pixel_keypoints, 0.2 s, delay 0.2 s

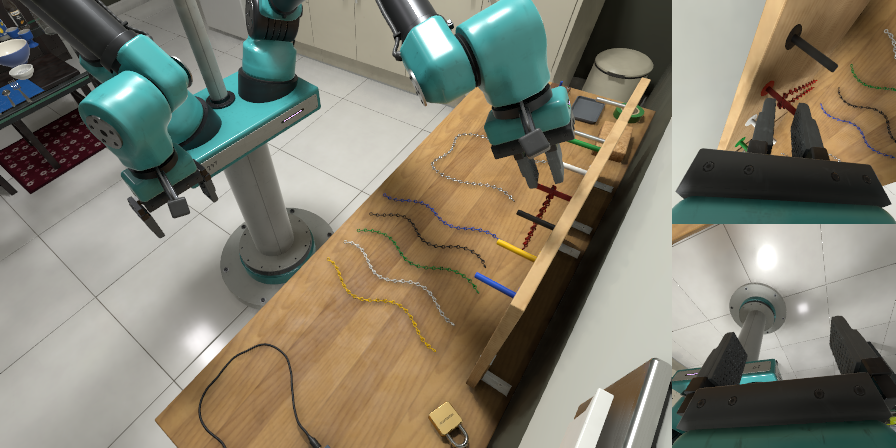R -260 -26 654, 9 62 78, -72 58 -39, 94. L 289 -72 537, 49 77 40, -76 16 62, 21. Camera 1472, -9 -62 -78

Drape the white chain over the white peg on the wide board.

R314395500 L641294516646416532687397534
